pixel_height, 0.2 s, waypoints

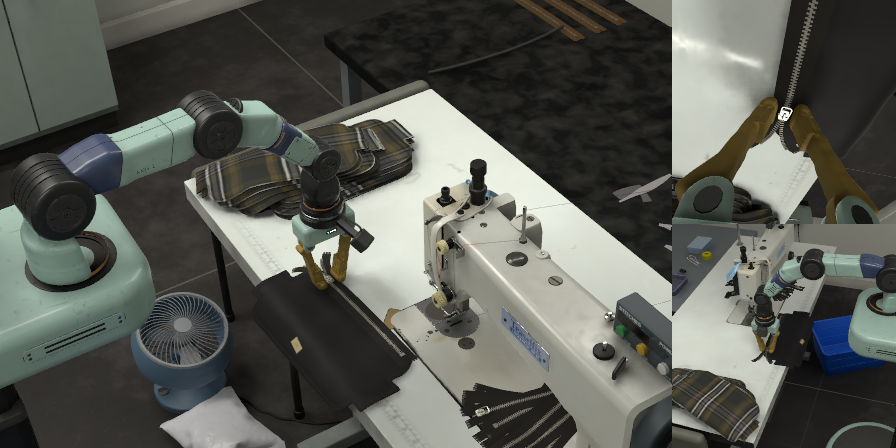R -87 1166 1289, 0 100 0, -86 0 -50, 17. Camera 1184, -4 64 77, 100 6 0

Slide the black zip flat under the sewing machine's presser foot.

R328275015500501500490
